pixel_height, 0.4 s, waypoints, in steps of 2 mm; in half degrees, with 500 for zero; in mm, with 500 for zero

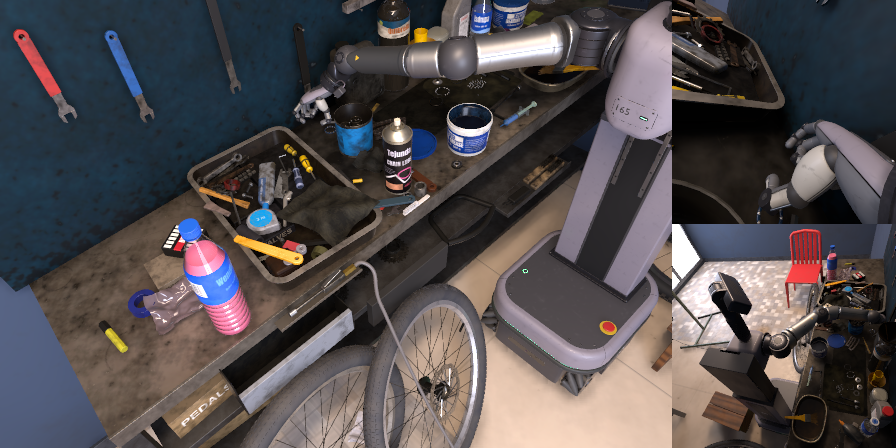R -147 843 1114, -7 97 -25, -97 -1 24, 27, tips 13 12 91, 13 66 91, 5 37 63, -9 34 55. Camera 1683, -7 74 66, 100 10 0

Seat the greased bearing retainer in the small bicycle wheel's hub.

R316125417496505501499t500500500i500500500m500500500r500500500
